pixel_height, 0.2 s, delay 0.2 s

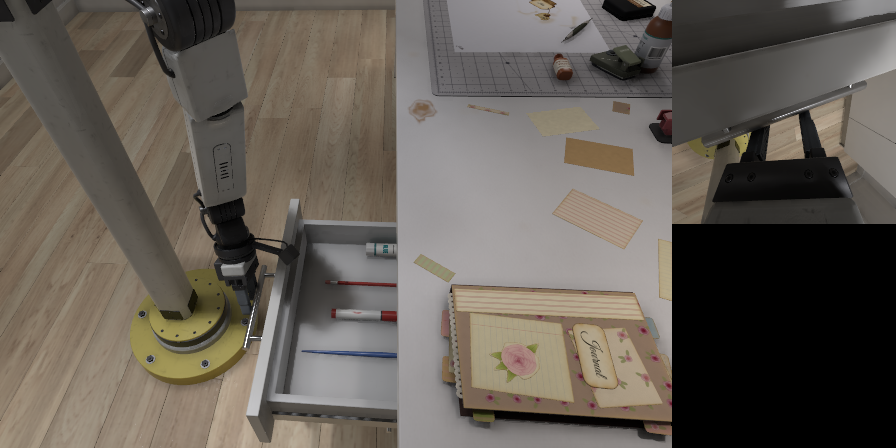R -185 703 451, 11 91 -39, -13 -38 -92, 33. Camera 721, -3 74 67, 100 4 0

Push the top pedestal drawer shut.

R302302018507498486501
